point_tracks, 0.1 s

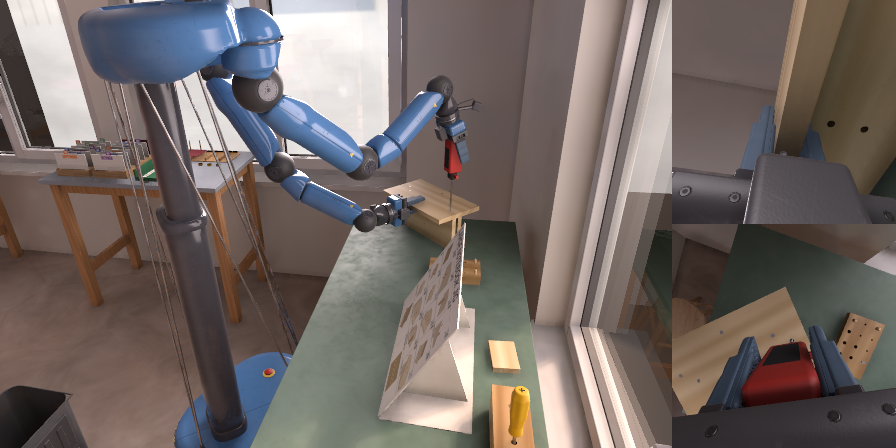R 378 -209 1512, 38 78 51, 28 42 -86, 46. L 284 -73 1677, 86 -28 43, 6 89 46, 19. Base. Camera 1648, -6 -89 -46
0: (448.3, 120.1, 1.451)
1: (453.3, 151.5, 1.540)
2: (464.0, 158.1, 1.483)
10: (390.3, 211.1, 1.625)
11: (418.8, 206.8, 1.686)
12: (419.0, 196.3, 1.668)
base: (0.000, 0.000, 0.000)

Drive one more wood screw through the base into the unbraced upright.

0: (448.1, 121.5, 1.453)
1: (453.9, 153.3, 1.538)
2: (463.0, 158.9, 1.489)
10: (390.2, 210.9, 1.625)
11: (418.8, 203.8, 1.681)
12: (418.8, 198.4, 1.672)
